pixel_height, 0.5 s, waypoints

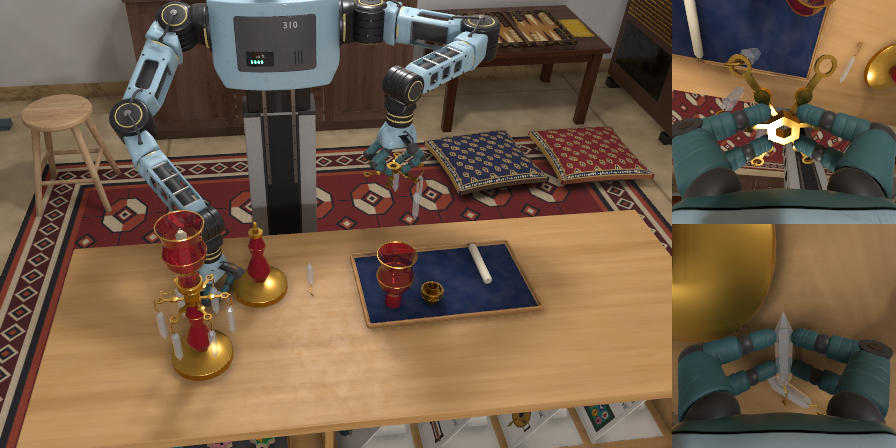R -283 1127 1127, 0 100 -1, -44 -1 -90, 12, tips 19 -14 107, 19 14 107, -19 14 107, -19 -14 107. L 136 856 1264, -4 100 -1, -95 -4 -31, 21, tips 19 18 109, 19 -19 108, -19 -18 109, -19 18 109. Base. Camera 1118, 0 62 78, 100 -1 0

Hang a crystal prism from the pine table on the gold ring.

R213292006500500500488t500502499i500497498m500496498r500503499 L392172263500500500485t500491494i500513492m500513491r500489493 B500500500
